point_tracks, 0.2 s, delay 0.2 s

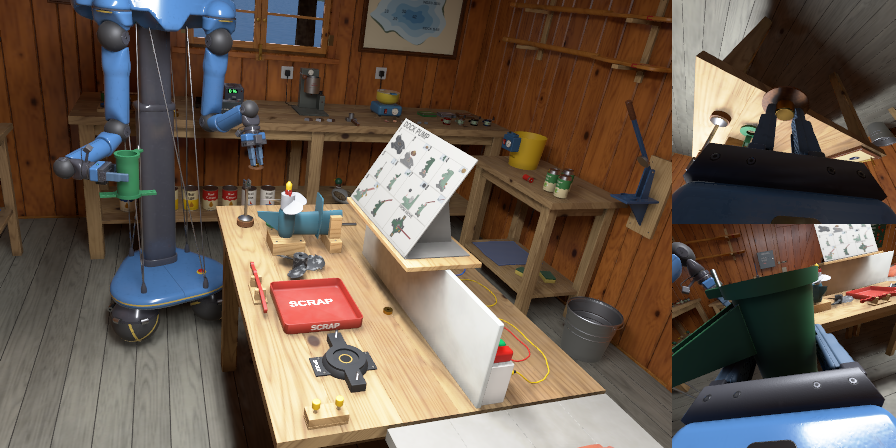R -757 -183 1905, 99 8 11, 7 40 -91, 77. L -337 -261 2218, 12 98 14, 76 -18 63, 24. Base. Camera 1623, 11 -91 -40
0: (93.4, 169.8, 1.892)
1: (131.5, 168.8, 1.949)
2: (123.6, 177.1, 1.861)
10: (251.8, 133.2, 2.200)
11: (260.2, 161.1, 2.232)
12: (251.3, 162.2, 2.204)
base: (0.000, 0.000, 0.000)

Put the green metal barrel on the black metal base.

0: (92.2, 169.7, 1.889)
1: (130.0, 168.7, 1.940)
2: (122.9, 176.3, 1.861)
10: (251.2, 133.1, 2.197)
11: (257.3, 161.3, 2.221)
12: (253.2, 161.8, 2.209)
base: (0.047, -0.074, -0.018)
